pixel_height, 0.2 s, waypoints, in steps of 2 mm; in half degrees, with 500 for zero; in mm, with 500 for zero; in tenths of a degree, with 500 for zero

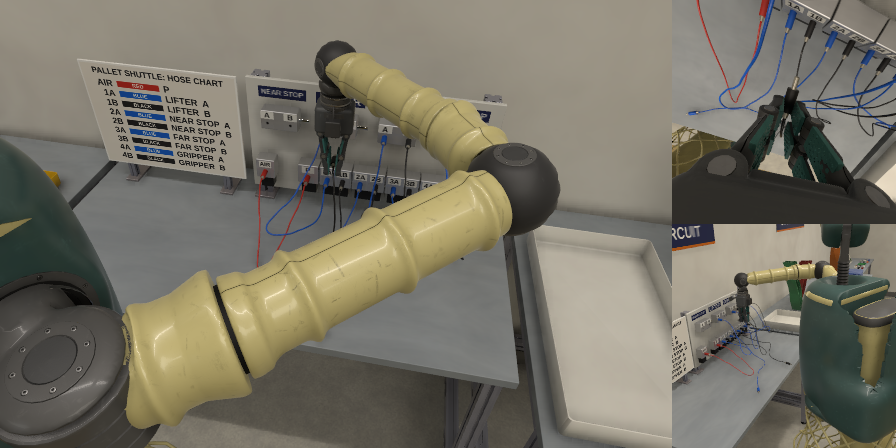R 13 609 923, -1 100 1, 99 1 -10, 12. Base. Camera 1665, 2 65 76, 100 -3 0

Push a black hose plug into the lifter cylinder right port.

R339154530500508499488 B500500500
